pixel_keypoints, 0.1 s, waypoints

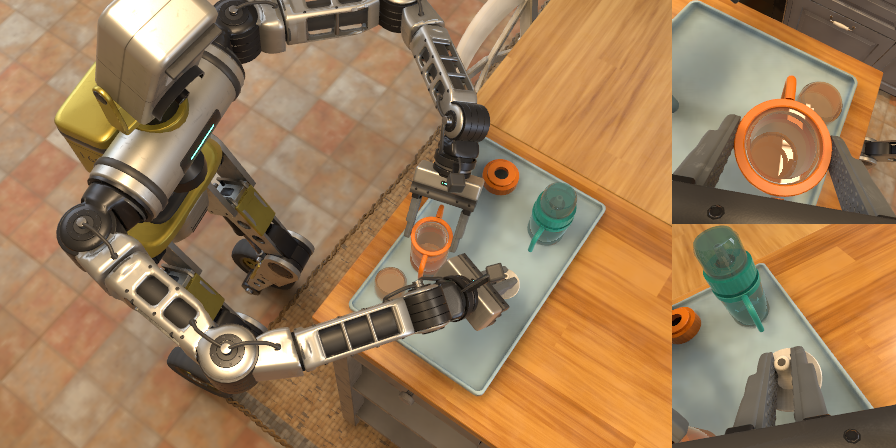R 276 89 1283, 69 -16 70, 56 73 -39, 13. L 165 22 1347, -22 89 39, -93 -31 20, 71. Base. Camera 1334, -5 -43 -90

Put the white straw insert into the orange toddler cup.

R624604499662572498670587501 L614421506572507500616529502 B500500500
